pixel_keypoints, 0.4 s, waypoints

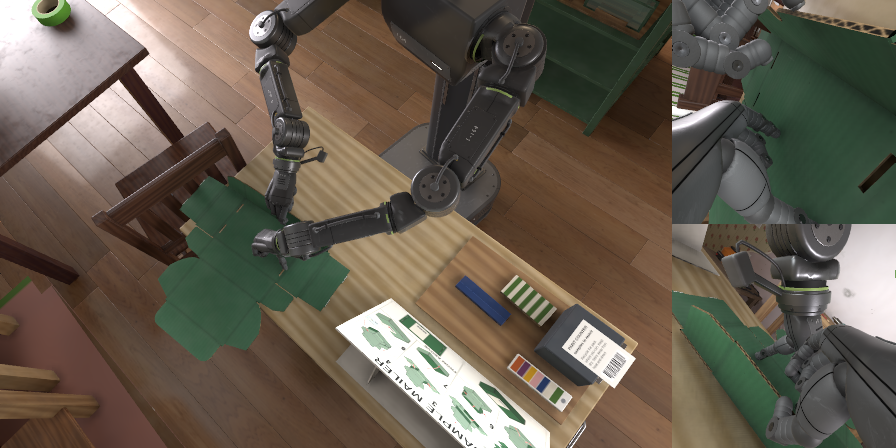R -117 -19 1124, 1 69 73, -27 70 -66, 11, tips 11 25 87, 14 61 92, 5 36 63, -8 34 56, -18 33 50. L -164 77 1143, -14 61 78, 78 55 -29, 60, tips 10 10 102, 12 -88 104, 5 -37 62, -8 -33 56, -18 -33 50. Base. Camera 1071, -11 -38 -92

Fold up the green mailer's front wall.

R447434505454482506449498501t503494504i500500500m500499500r500500500l500500500 L436503511446557511426535509t506496501i510513503m500500500r500500500l500500501 B500500500
